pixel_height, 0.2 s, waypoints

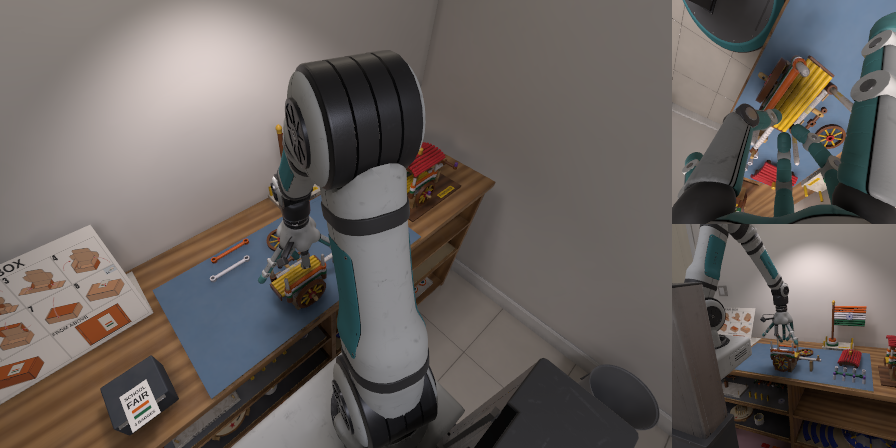R -90 698 510, 0 100 1, -35 -1 94, 19, tips 0 -18 147, 112 -37 130, 10 14 147, -10 14 147, -112 -36 130. Base. Camera 887, 0 74 67, 100 0 0

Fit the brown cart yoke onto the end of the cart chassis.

R299253192500533500502t500500500i501500500m501501500r499501500l499500500
